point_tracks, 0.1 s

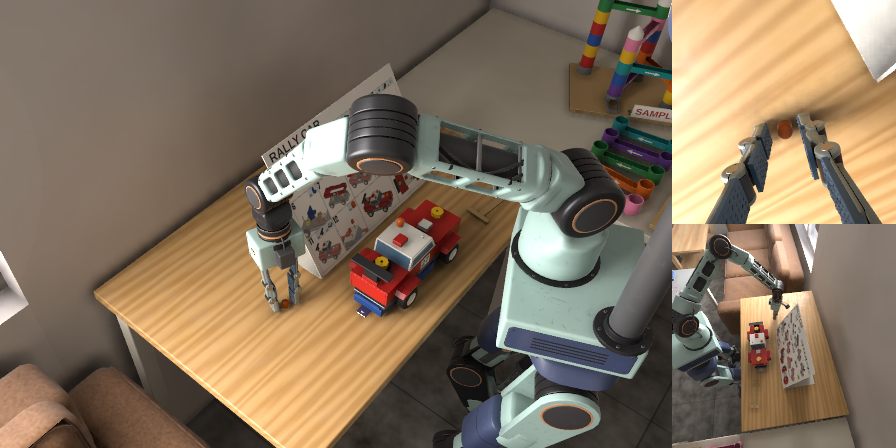R -106 150 1388, 4 75 66, 87 -35 34, 31. Base. Camera 1138, 1 -69 -73
0: (276.9, 253.9, 1.309)
1: (271.5, 301.3, 1.379)
2: (294.1, 291.7, 1.396)
base: (0.000, 0.000, 0.000)

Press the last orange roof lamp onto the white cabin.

0: (277.2, 253.9, 1.309)
1: (271.7, 301.3, 1.379)
2: (294.3, 291.7, 1.396)
